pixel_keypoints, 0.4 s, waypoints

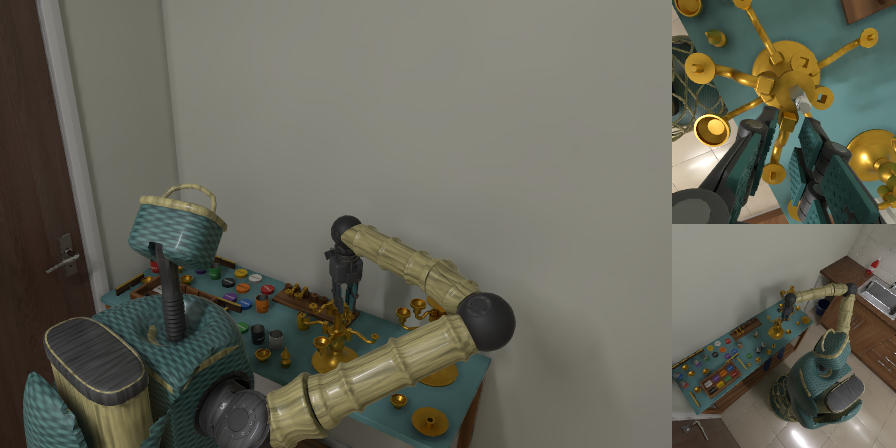R 24 222 1578, -3 88 48, 93 -15 32, 22. Camera 1174, 4 -89 -46

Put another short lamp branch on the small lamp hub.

R504518497496574499509571497
